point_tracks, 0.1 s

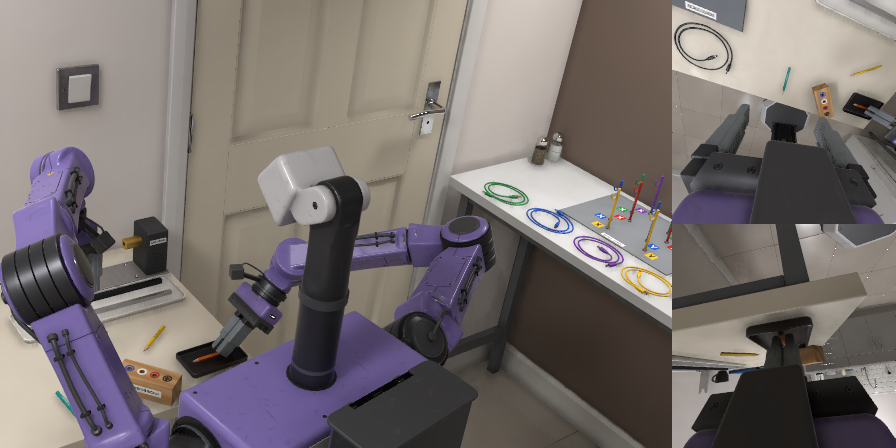R -215 233 1811, -64 77 -2, 59 47 -66, 6. L -435 109 1525, -13 86 49, 70 -27 66, 94. Camera 1135, 13 -86 -49
0: (262.1, 297.2, 1.813)
1: (218.3, 342.3, 1.820)
2: (225.2, 349.9, 1.803)
10: (62.3, 226.3, 1.467)
11: (93.9, 280.1, 1.563)
12: (30.3, 302.5, 1.487)

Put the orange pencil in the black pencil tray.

0: (262.1, 297.5, 1.814)
1: (216.3, 340.4, 1.825)
2: (227.3, 352.3, 1.798)
10: (62.2, 226.4, 1.466)
11: (93.9, 280.2, 1.563)
12: (30.3, 302.6, 1.487)
